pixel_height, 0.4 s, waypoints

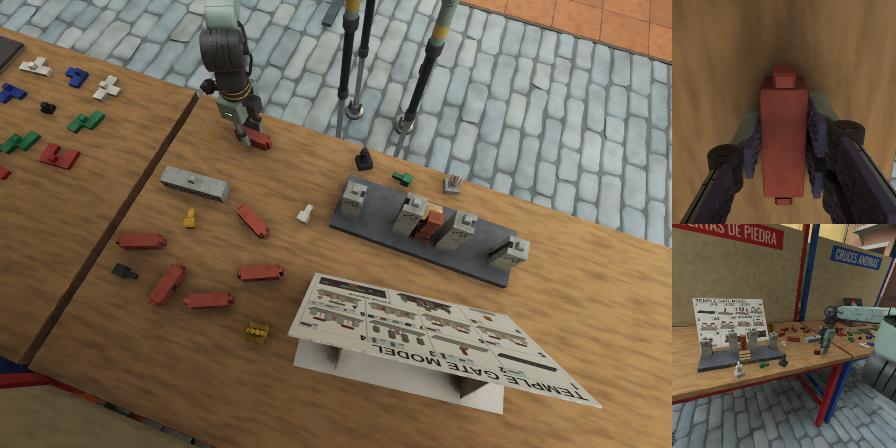R -179 731 521, 0 100 0, 39 0 92, 28. Base. Camera 761, 4 93 36, 100 -5 0

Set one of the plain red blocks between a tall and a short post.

R253133042500500500490 B500500500
